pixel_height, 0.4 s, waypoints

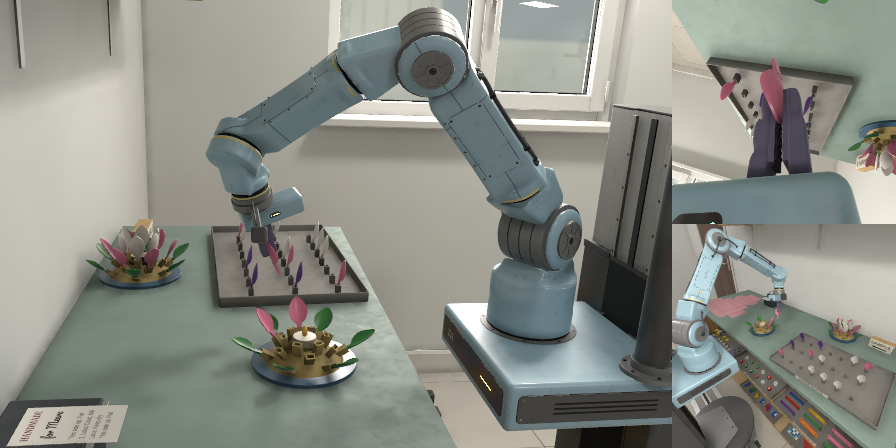R -103 346 1077, 22 93 29, -89 31 -32, 2. Base. Camera 508, 1 27 96, 100 -4 0

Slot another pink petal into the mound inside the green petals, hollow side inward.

R249306117505490485498 B500500500
